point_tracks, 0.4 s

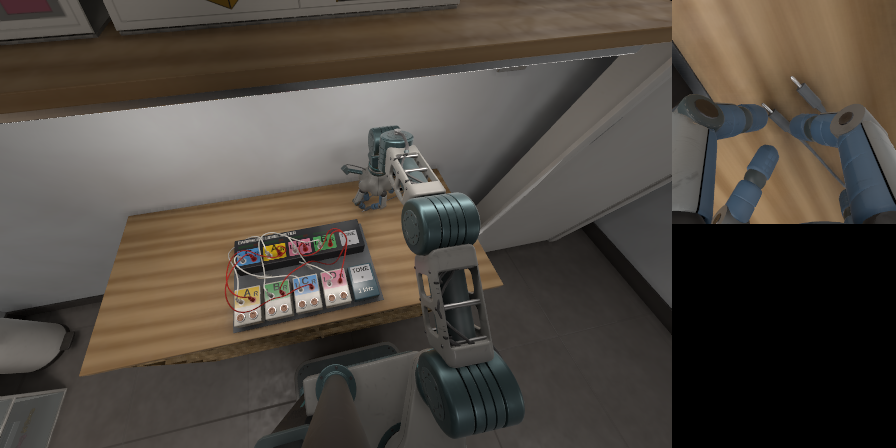R 122 -81 795, 0 50 87, 85 -46 26, 107, tips 0 -32 158, 20 0 157, 0 94 155, -20 0 158. Base. Head 78 60. Camera 696, 0 -50 -87
0: (374.7, 177.4, 0.691)
1: (354.7, 208.0, 0.778)
2: (383.6, 192.7, 0.812)
3: (0.000, -0.032, 0.158)
4: (0.020, 0.000, 0.157)
5: (0.000, 0.094, 0.155)
6: (-0.020, 0.000, 0.158)
base: (0.000, 0.000, 0.000)
head: (1.363, 1.048)

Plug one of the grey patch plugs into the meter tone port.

0: (374.5, 181.2, 0.706)
1: (353.4, 210.9, 0.793)
2: (384.6, 195.7, 0.827)
5: (0.000, 0.103, 0.152)
